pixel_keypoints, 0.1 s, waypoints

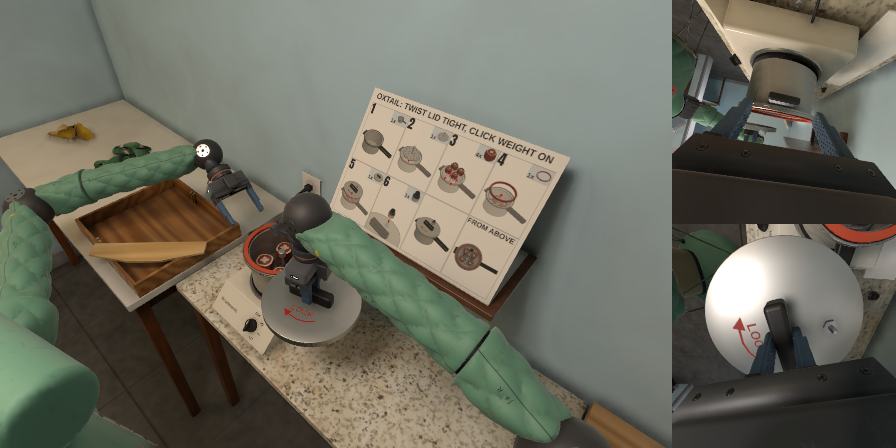R -53 145 833, -1 75 66, 44 -59 68, 24. L -257 -28 1130, 55 83 -6, 73 -45 52, 85. Camera 1716, 1 -75 -66

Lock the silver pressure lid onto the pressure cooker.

R456496558458562563461552544 L387433499425473499394496500
